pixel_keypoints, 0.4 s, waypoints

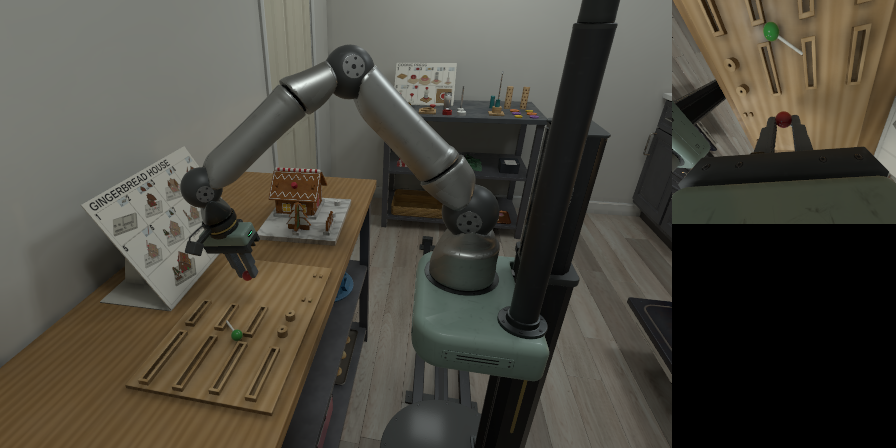R -197 105 908, 27 78 57, -92 4 38, 21. Base. Camera 620, -2 -88 -47

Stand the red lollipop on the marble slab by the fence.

R429444650446514607440514603 B500500500
